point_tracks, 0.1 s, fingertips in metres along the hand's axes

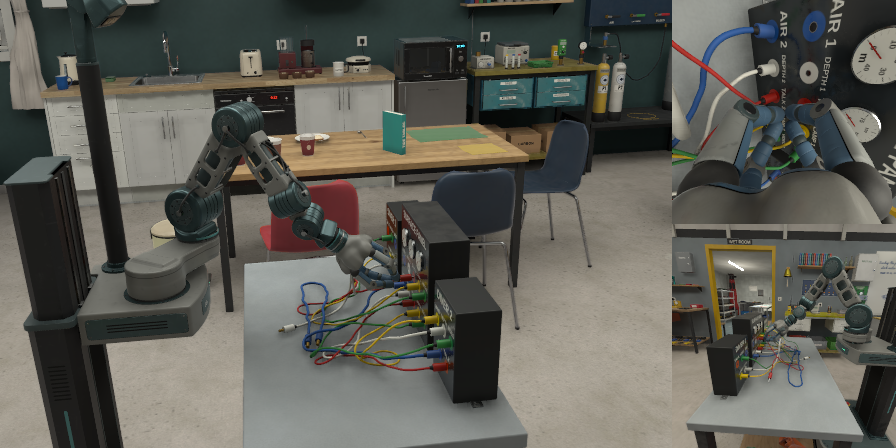R 137 135 1711, 78 54 30, 52 -30 -80, 8, tips 0 -12 156, 16 0 158, 0 15 158, -15 0 158. Base. Camera 862, -3 -94 -35
0: (352.2, 251.1, 1.675)
1: (385.6, 277.5, 1.723)
2: (392.2, 274.8, 1.700)
3 thumb: (0.000, -0.012, 0.156)
4 index: (0.016, 0.000, 0.158)
5 middle: (0.000, 0.015, 0.158)
6 ring: (-0.015, 0.000, 0.158)
base: (0.000, 0.000, 0.000)

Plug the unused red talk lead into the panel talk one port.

0: (353.7, 253.5, 1.677)
1: (387.5, 279.8, 1.722)
2: (392.6, 277.7, 1.705)
3 thumb: (0.000, -0.010, 0.158)
4 index: (0.011, 0.000, 0.158)
5 middle: (0.000, 0.009, 0.158)
6 ring: (-0.009, 0.000, 0.158)
